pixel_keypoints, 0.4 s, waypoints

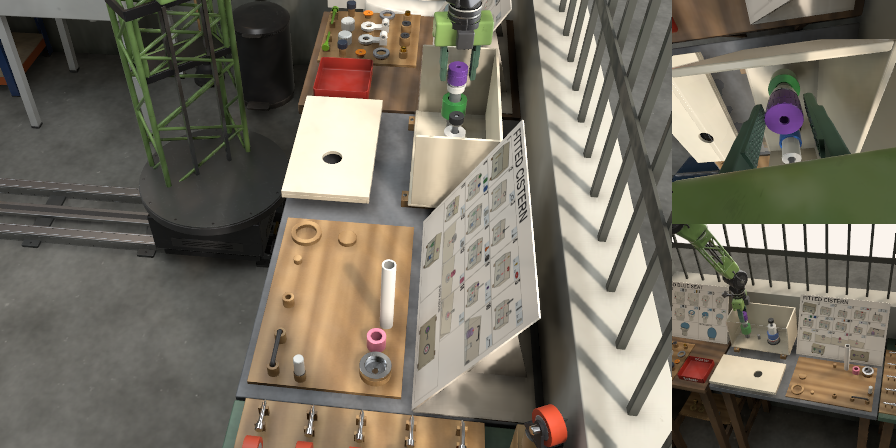R 251 -304 1503, 2 70 71, 100 -3 -1, 49. Base. Camera 1819, -2 -70 -71

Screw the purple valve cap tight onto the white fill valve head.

R625203500603283498636278502 B500500500
